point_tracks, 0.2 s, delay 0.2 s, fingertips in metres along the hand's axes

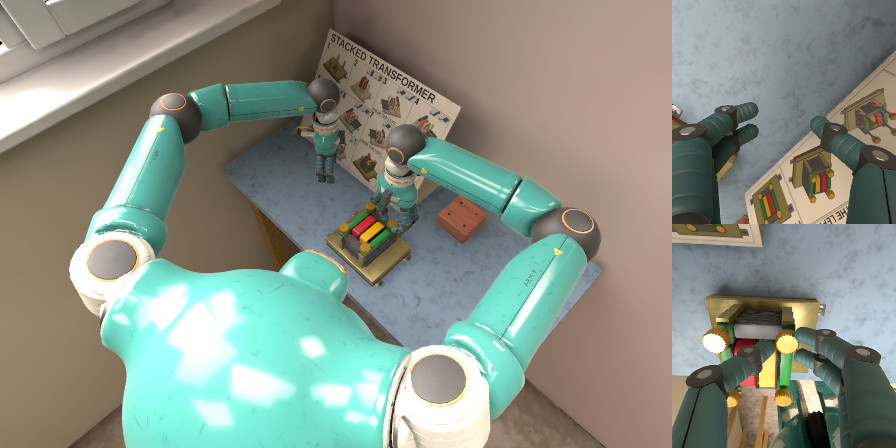R 125 -7 951, 0 58 82, 74 55 -39, 19, tips 0 -18 145, 12 18 147, -12 17 146. L -14 -144 1092, 5 54 84, 20 -83 52, 49, tips 0 34 146, 12 -32 147, -12 -32 147. Base. Camera 916, -6 -54 -84
0: (396.9, 185.2, 0.852)
1: (383.9, 215.3, 0.958)
2: (397.5, 224.6, 0.943)
3 thumb: (0.000, -0.018, 0.145)
4 index: (0.012, 0.018, 0.147)
5 middle: (-0.012, 0.017, 0.146)
10: (326.1, 133.6, 0.991)
11: (332.1, 157.1, 1.110)
12: (326.6, 177.5, 1.073)
13 thumb: (0.000, 0.034, 0.146)
14 index: (0.012, -0.032, 0.147)
15 middle: (-0.012, -0.032, 0.147)
base: (0.000, 0.000, 0.000)

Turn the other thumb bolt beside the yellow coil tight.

0: (397.3, 186.0, 0.855)
1: (386.8, 217.9, 0.957)
2: (395.2, 224.0, 0.948)
3 thumb: (0.000, -0.005, 0.141)
4 index: (0.012, 0.006, 0.143)
5 middle: (-0.012, 0.008, 0.144)
10: (326.4, 133.6, 0.991)
11: (332.4, 157.1, 1.110)
12: (326.8, 177.5, 1.073)
14 index: (0.012, -0.032, 0.146)
15 middle: (-0.012, -0.033, 0.147)
